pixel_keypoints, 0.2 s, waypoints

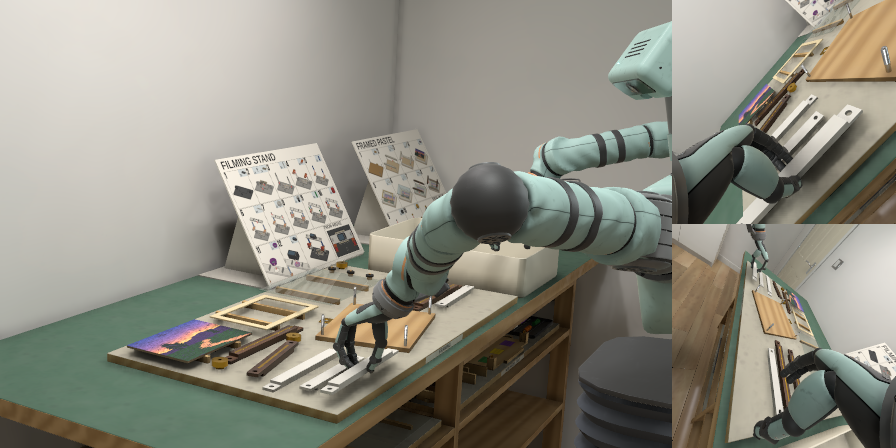R 360 42 1962, -4 98 20, -94 3 -35, 60, tips 13 3 105, 17 76 106, 4 76 105. L 41 217 1480, -4 98 20, 86 13 -48, 16, tips 13 -26 104, 18 -54 105, 3 -54 105. Base. Camera 560, 4 -98 -20

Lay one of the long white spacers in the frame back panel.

R678443500t500500500i500500499m500500500 L533559505536671507524667502t501489497i500508498m500503499 B500500500
